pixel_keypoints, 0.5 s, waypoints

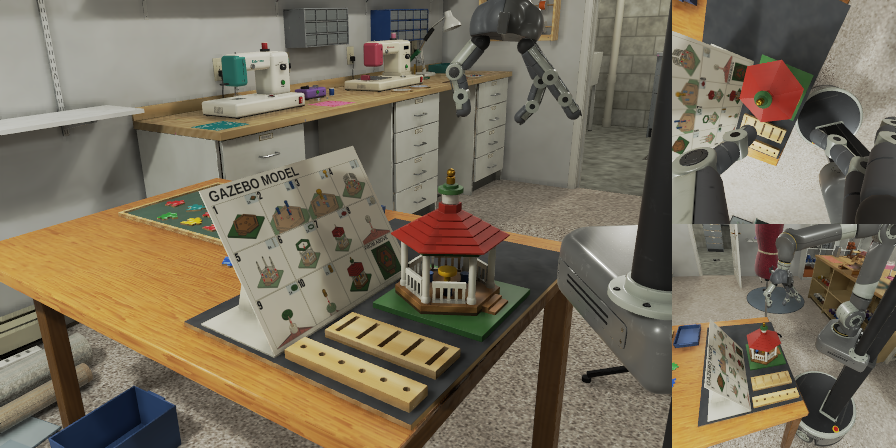R 265 -196 966, -5 93 37, 94 18 -31, 72, tips 0 -49 176, 30 123 159, 0 46 178, -30 125 157. Base. Camera 527, -4 -94 -33

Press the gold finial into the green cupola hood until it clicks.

R668210496631318495683326496t500500500i500502498m500500500r500500500 B500500500
